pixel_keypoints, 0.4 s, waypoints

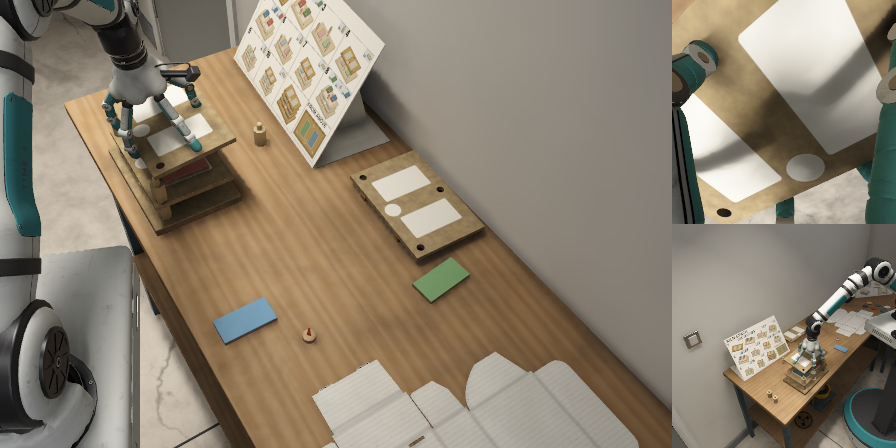R -332 -186 1202, 6 59 81, -84 46 -27, 137, tips 0 -81 146, 107 -35 135, 43 60 147, -42 60 147, -104 -34 137. Base. Camera 984, 4 -64 -77

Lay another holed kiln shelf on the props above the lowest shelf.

R292277508347327506278375510t500544498i493502505m500465498r499465497l504501503 B500500500
